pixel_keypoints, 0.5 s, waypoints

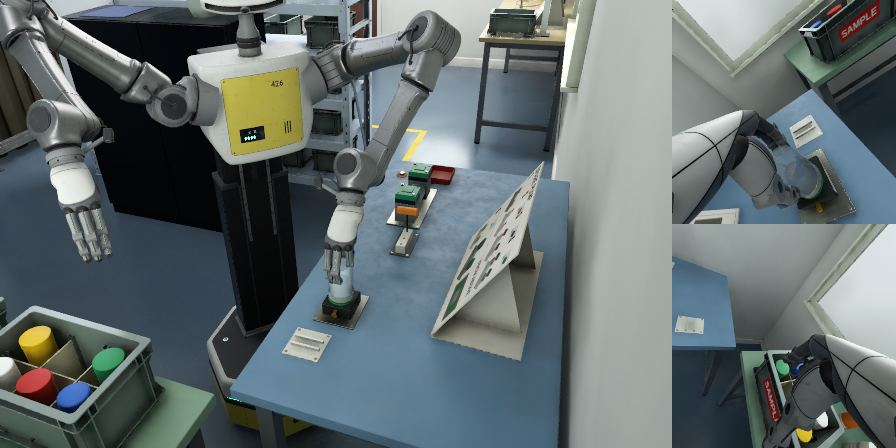R -462 25 1037, 4 85 53, 44 46 -77, 104, tips 9 -10 133, 25 112 135, 7 113 135, -11 113 131. L 8 102 1202, 6 85 53, 27 -52 81, 52, tips 13 -15 134, 25 -83 135, 7 -84 135, -11 -44 64. Base. Camera 841, -4 -85 -53

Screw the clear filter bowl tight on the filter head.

R246437500261496500268543500 L500499499515564477490568522t502476496i499509498m500509498r500498496 B500500500
